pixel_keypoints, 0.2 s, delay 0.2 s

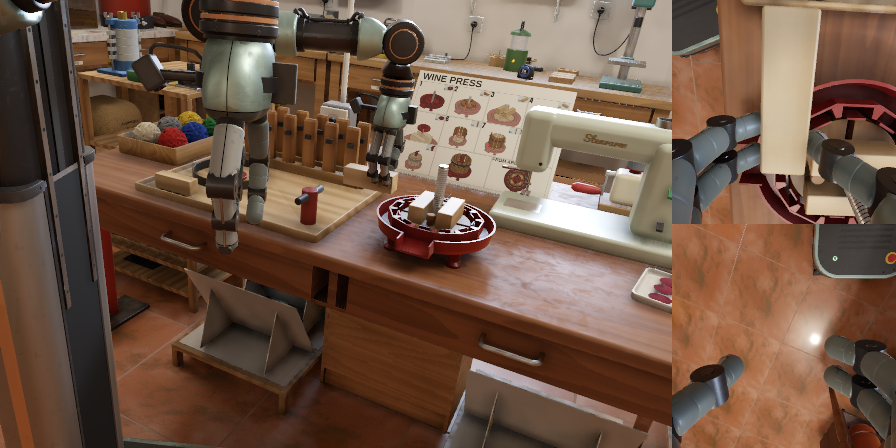R -87 -4 464, -8 94 32, 1 -32 95, 54, tips 0 -36 145, 12 35 146, -12 35 146. L 92 -93 1001, -9 91 41, 45 -33 83, 24, tips 0 21 145, 12 -20 146, -12 -20 146. Base. Camera 470, 8 -91 -41

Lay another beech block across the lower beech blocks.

R402277500391515495407472504t500500500i500500500m500500500 L616336476607429472602436484t500479491i500517494m500517494 B500500500
